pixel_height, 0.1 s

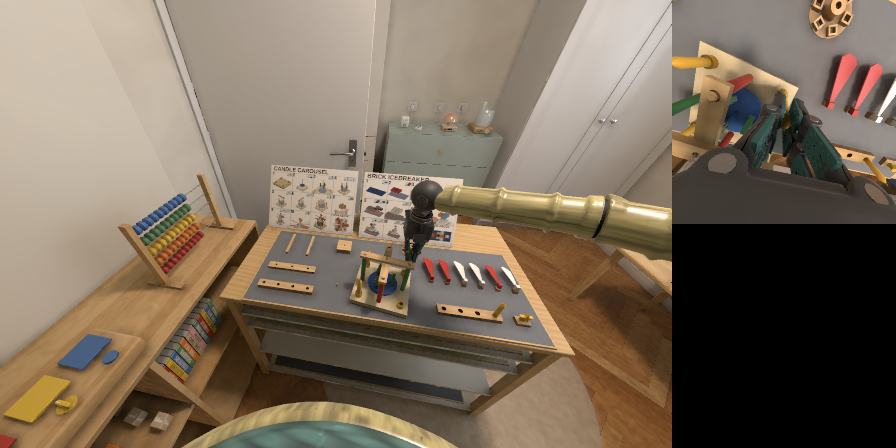R 258 555 549, 0 100 0, 99 0 -17, 9. Base. Camera 700, 0 61 79, 100 0 0

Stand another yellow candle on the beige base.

R408255135501500501499 B500500500
